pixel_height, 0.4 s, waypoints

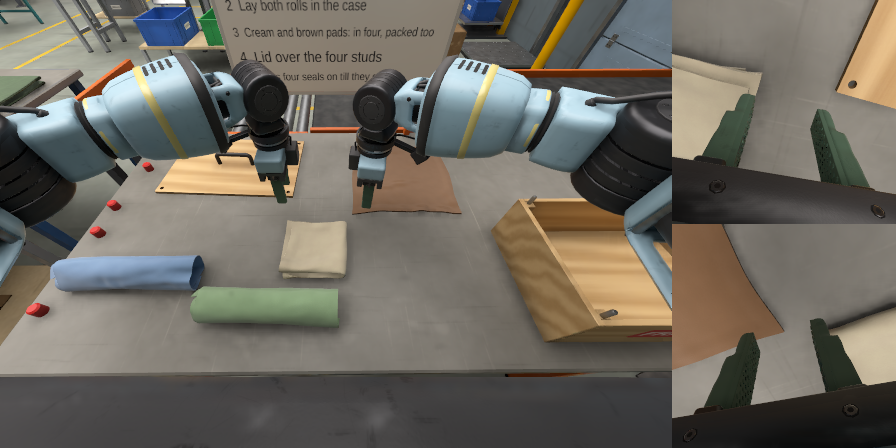R 71 391 378, 1 100 0, -17 0 -98, 42. L -118 380 385, 0 100 1, -1 -1 100, 47. Base. Head 0 53. Camera 479, 0 80 60, 100 0 0

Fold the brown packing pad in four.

R371190084500480500500 L301188088500501500497 B500500500
